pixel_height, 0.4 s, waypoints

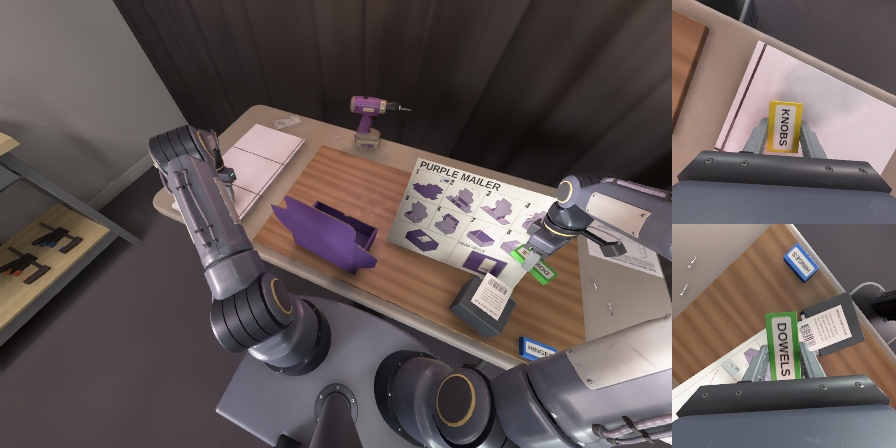R 509 564 237, 14 97 -22, -87 1 -50, 42. L -419 706 553, -3 97 -26, -100 0 10, 42. Base. Camera 761, 0 85 53, 100 0 0

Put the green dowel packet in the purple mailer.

R485247204500544500499 L224196060500500500499 B500500500
